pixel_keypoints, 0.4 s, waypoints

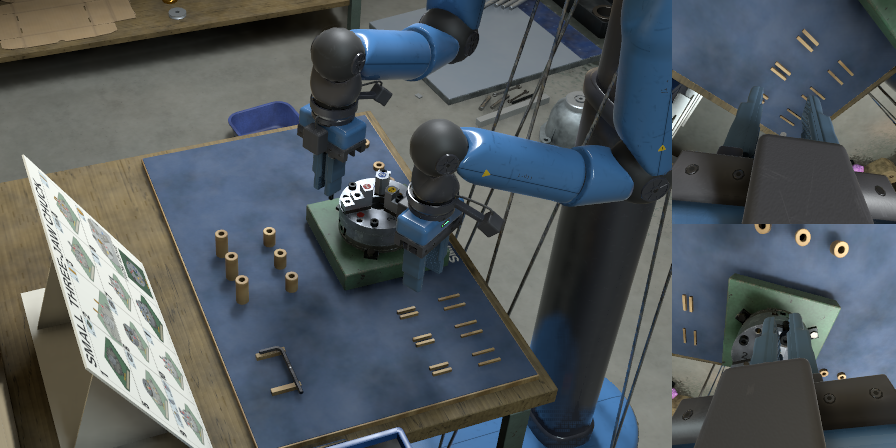R -13 -63 1705, -7 78 62, -72 -47 51, 12. L 125 68 1598, -4 75 66, 63 -50 59, 40. Base. Camera 1250, 4 -75 -66

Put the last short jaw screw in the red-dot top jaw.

R524324507520429507513419505 L593475500 B500500500
